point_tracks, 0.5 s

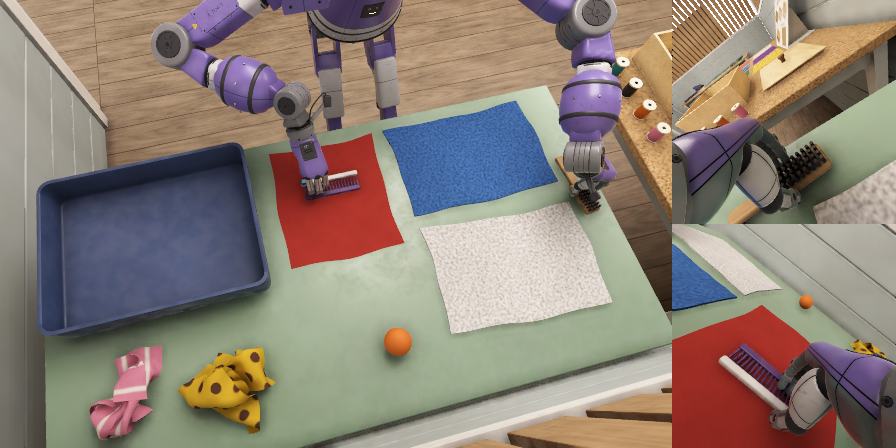R -47 -116 1140, 0 37 93, 35 87 -34, 29, tips 15 25 124, 21 69 125, 4 69 125, -13 70 122. L 629 -88 1140, -1 37 93, -95 29 -12, 34, tips 16 -20 124, 21 -69 125, 4 -69 125, -13 -66 121. Base. Camera 1040, 1 -37 -93
0: (314.7, 153.2, 1.028)
1: (313.3, 169.2, 1.148)
2: (319.8, 185.5, 1.131)
3: (0.015, 0.025, 0.124)
4: (0.021, 0.069, 0.125)
5: (0.004, 0.069, 0.125)
6: (-0.013, 0.070, 0.122)
10: (609.1, 165.5, 1.029)
11: (572.6, 191.5, 1.137)
12: (591.4, 185.5, 1.143)
13: (0.016, -0.020, 0.124)
14: (0.021, -0.069, 0.125)
15: (0.004, -0.069, 0.125)
16: (-0.013, -0.066, 0.121)
base: (0.000, 0.000, 0.000)

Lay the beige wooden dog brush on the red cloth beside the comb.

0: (311.3, 146.5, 0.993)
1: (310.2, 163.7, 1.113)
2: (316.8, 180.4, 1.096)
3: (0.015, 0.024, 0.124)
5: (0.004, 0.069, 0.126)
10: (617.1, 157.3, 0.994)
11: (581.3, 184.2, 1.103)
12: (595.3, 179.7, 1.108)
13: (0.017, -0.047, 0.116)
14: (0.021, -0.053, 0.120)
15: (0.005, -0.061, 0.122)
16: (-0.012, -0.063, 0.121)
